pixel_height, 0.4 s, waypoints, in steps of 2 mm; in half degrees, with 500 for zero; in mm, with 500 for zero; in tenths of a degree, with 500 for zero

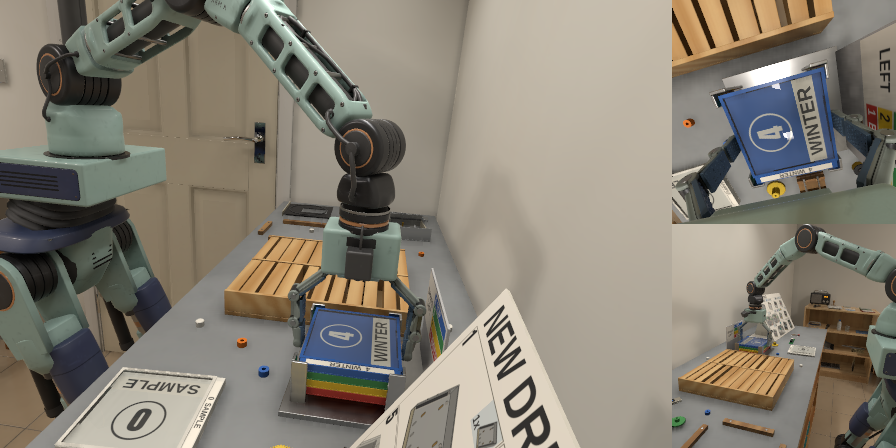R 45 332 487, 0 100 0, 99 0 -12, 138. Base. Camera 1178, 2 29 96, 100 -7 0

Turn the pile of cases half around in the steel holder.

R350360413500500500480 B500500500
